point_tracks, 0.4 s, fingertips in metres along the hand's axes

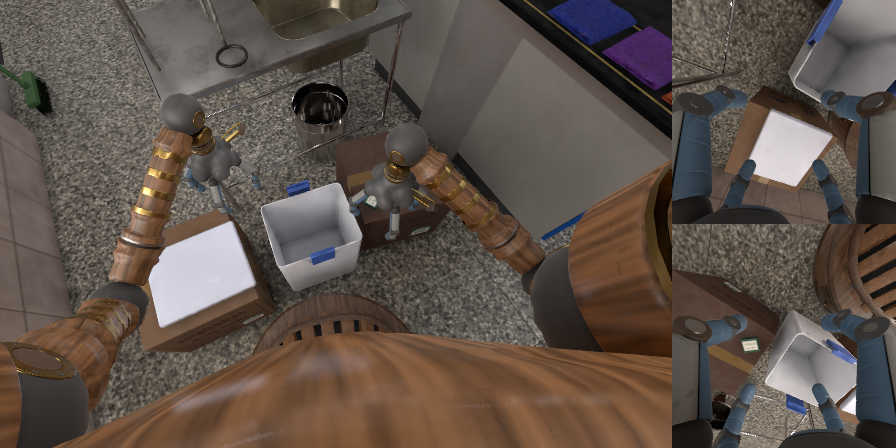R 137 -44 854, 0 40 92, -100 9 -4, 139, tips 0 -79 179, 80 0 179, 0 79 179, -79 0 179. L -313 -113 885, 1 40 92, 100 -9 3, 139, tips 0 79 179, 79 0 179, 0 -79 179, -79 0 179. Camera 1351, 0 -40 -92
0: (391.0, 185.8, 0.744)
1: (411.6, 205.0, 0.857)
2: (355.7, 210.0, 0.851)
3 thumb: (0.000, -0.079, 0.179)
4 index: (0.080, 0.000, 0.179)
5 middle: (0.000, 0.079, 0.179)
6 ring: (-0.079, 0.000, 0.179)
10: (212.2, 159.9, 0.775)
11: (255.0, 181.9, 0.888)
12: (200.2, 186.4, 0.883)
13 thumb: (0.000, 0.079, 0.179)
14 index: (0.079, 0.000, 0.179)
15 middle: (0.000, -0.079, 0.179)
16 ring: (-0.079, 0.000, 0.179)

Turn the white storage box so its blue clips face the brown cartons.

0: (388.4, 193.6, 0.780)
1: (408.5, 211.0, 0.893)
2: (354.8, 215.9, 0.887)
5 middle: (0.000, 0.080, 0.179)
6 ring: (-0.080, 0.000, 0.179)
10: (217.8, 168.6, 0.811)
11: (258.3, 188.6, 0.924)
12: (205.6, 193.0, 0.919)
14 index: (0.080, 0.000, 0.179)
15 middle: (0.000, -0.080, 0.179)
16 ring: (-0.080, 0.000, 0.179)
